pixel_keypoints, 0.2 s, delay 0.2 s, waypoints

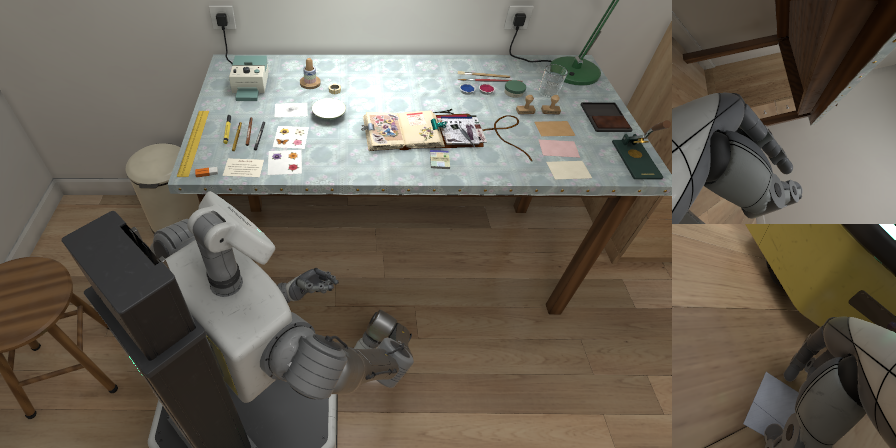R 81 536 1735, -1 67 74, -78 46 -43, 31, tips 14 18 127, 17 83 128, 7 47 79, -11 43 71. L -14 176 1403, 75 9 -66, -60 53 -60, 2, tips 16 -37 134, 17 -64 136, 7 -47 80, -11 -44 71. Camera 1666, 0 -67 -75

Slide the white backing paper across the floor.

R523698502528713503515728500t499497499i499502498m500500501r500500501 L465578500491593498497584502t500500500i500500500m500500500r500500499
